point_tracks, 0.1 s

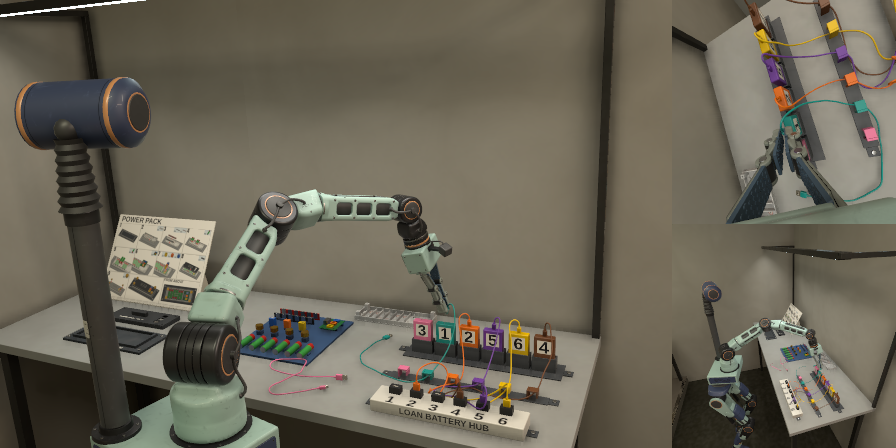R 272 205 1701, 38 86 33, -46 49 -74, 5. Base. Camera 1644, -6 -96 -26
0: (425.6, 263.5, 1.662)
1: (443.1, 300.3, 1.711)
2: (439.8, 305.9, 1.692)
base: (0.000, 0.000, 0.000)

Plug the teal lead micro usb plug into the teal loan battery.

0: (425.5, 263.5, 1.662)
1: (442.9, 300.4, 1.710)
2: (439.8, 305.8, 1.692)
